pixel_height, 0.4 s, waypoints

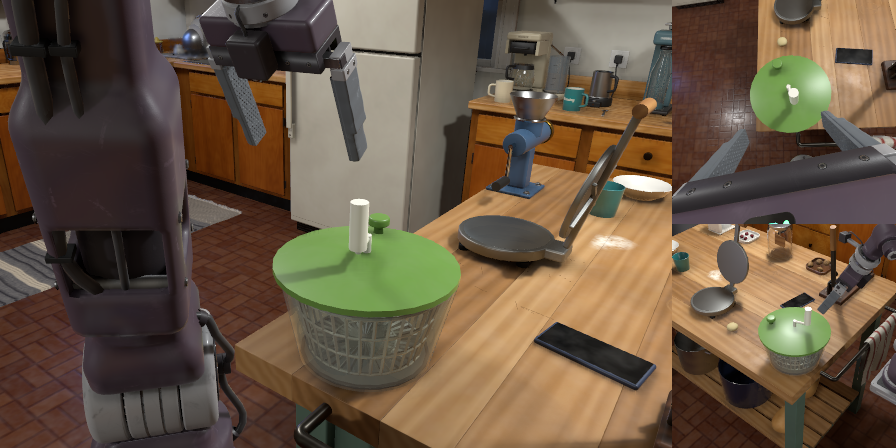R -31 138 561, 21 88 42, 89 0 -45, 110. Camera 472, 1 39 92, 100 -2 0

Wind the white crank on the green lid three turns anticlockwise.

done
